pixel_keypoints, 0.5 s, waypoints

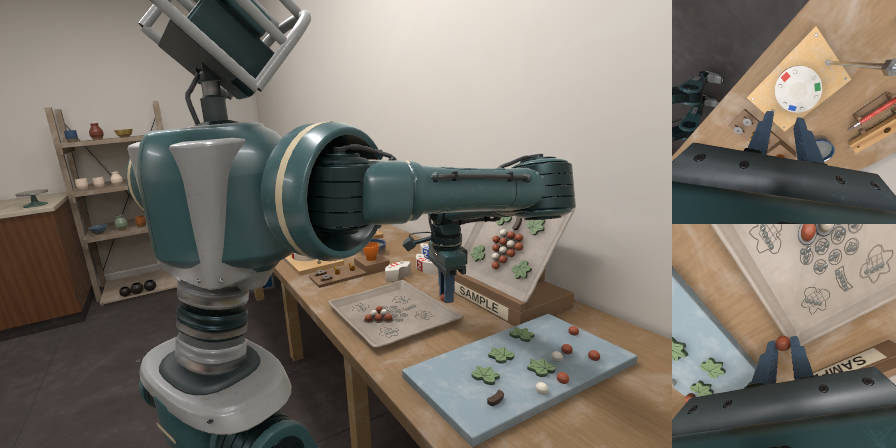R 263 169 943, 8 96 27, -12 -26 96, 19. L -135 -68 1404, 9 96 27, 52 -28 80, 30. Base. Camera 528, -8 -96 -27

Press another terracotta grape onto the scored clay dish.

R555531589561599592554593580 B500500500
